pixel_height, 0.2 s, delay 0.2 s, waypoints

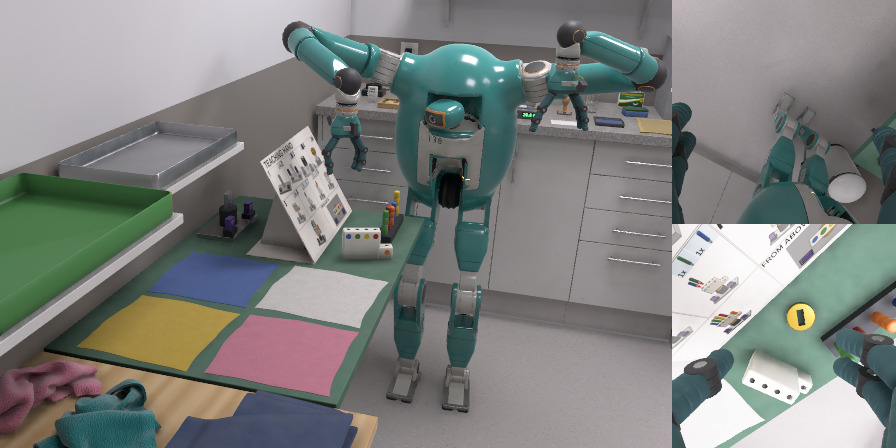R 39 561 1885, -1 100 0, 81 1 59, 73, tips 0 -46 145, 12 45 147, -12 45 147. L 607 422 1869, 0 100 0, -96 0 -27, 126, tips 0 75 145, 12 -74 147, -12 -74 147. Base. Camera 776, 1 36 93, 100 -3 0

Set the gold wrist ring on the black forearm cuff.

R352196133500492500500t500500500i500500500m500500500 L557124354499500501500 B500500500
